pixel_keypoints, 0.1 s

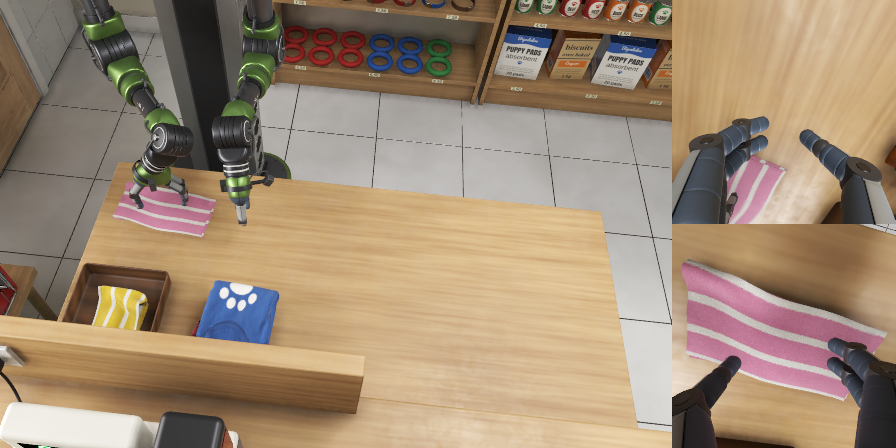R -455 -60 1602, -3 56 83, 98 -16 13, 95, tips 0 -57 146, 12 55 147, -12 55 147. L -236 -29 1554, -4 56 83, 14 82 -55, 33, tips 0 26 146, 12 -25 147, -12 -25 147. Base. Camera 1356, 4 -56 -83

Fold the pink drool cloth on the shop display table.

R317423503303470502350460503t500500500i500500500m500500500 L402439500407497499406467501t500500500i500501500m500500500 B500500500
